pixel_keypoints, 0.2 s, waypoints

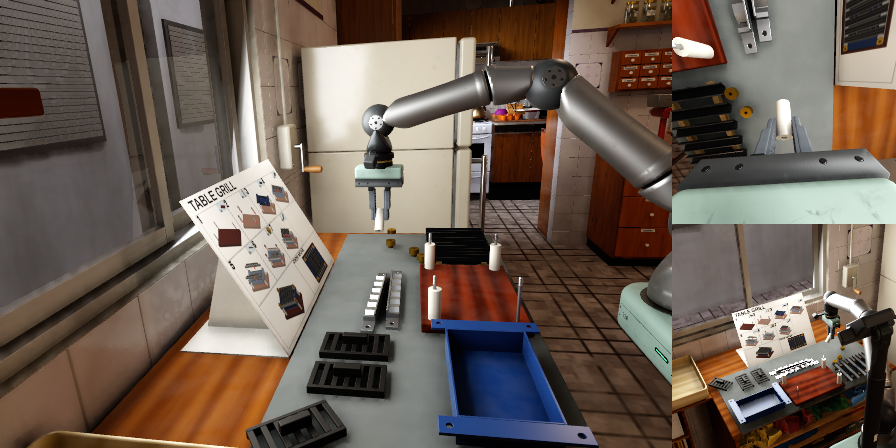R 108 -23 1074, 5 96 29, -97 -2 23, 21. Base. Camera 410, -5 -96 -29

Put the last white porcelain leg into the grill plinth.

R554410452562487449549485456 B500500500
